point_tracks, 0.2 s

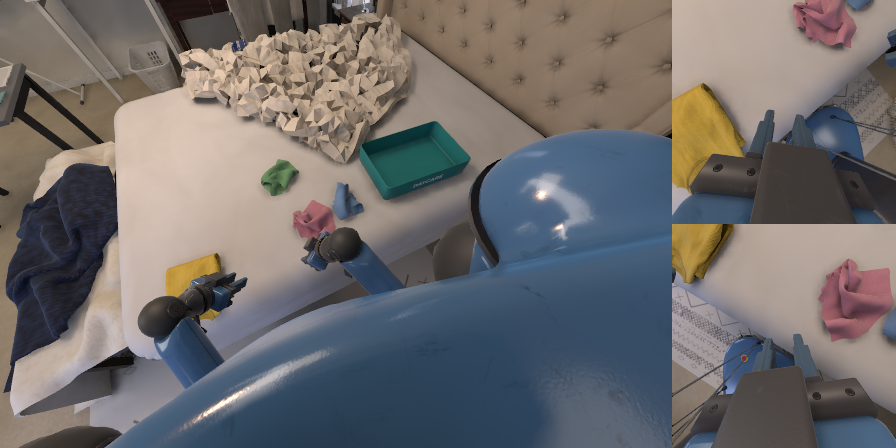R -83 96 691, -46 23 86, 41 -80 43, 27. L -288 164 652, 21 -6 98, 93 33 -18, 28. Base. Camera 809, 0 -47 -88
0: (324.3, 249.1, 0.588)
1: (304.6, 261.0, 0.681)
2: (311.7, 247.7, 0.701)
10: (204.1, 295.1, 0.535)
11: (243.3, 282.6, 0.648)
12: (229.2, 276.4, 0.656)
base: (0.000, 0.000, 0.000)

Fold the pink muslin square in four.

0: (324.0, 249.2, 0.588)
1: (304.4, 261.0, 0.681)
2: (311.5, 247.7, 0.701)
10: (203.7, 295.3, 0.535)
11: (243.0, 282.8, 0.647)
12: (228.9, 276.6, 0.656)
base: (-0.002, -0.043, -0.002)
